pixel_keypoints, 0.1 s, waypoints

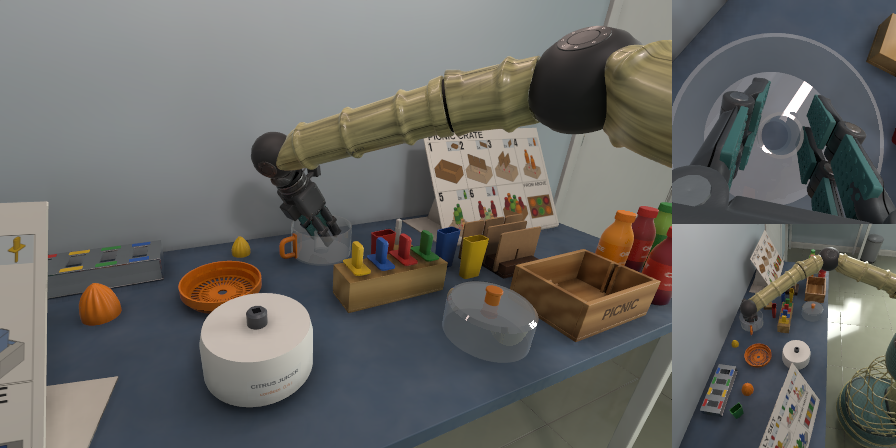R -29 16 820, 38 63 67, 68 29 -67, 35. Base. Camera 382, 3 -92 -38

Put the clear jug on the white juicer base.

R464447488484499476490503505 B500500500
